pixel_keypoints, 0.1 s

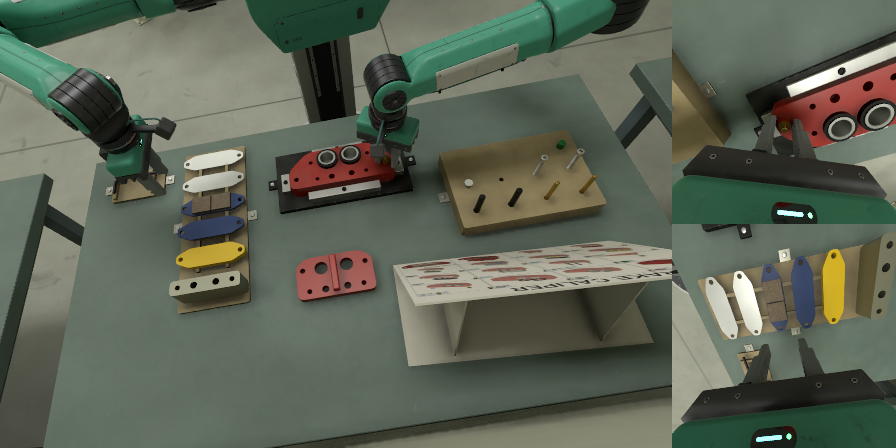R -345 -87 752, 11 45 89, 14 88 -46, 41. L 109 -139 823, 11 45 89, -91 -32 28, 24. Base. Camera 1541, -11 -45 -89

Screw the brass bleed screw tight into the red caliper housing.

R287373500 L550344499540404494560400505 B500500500
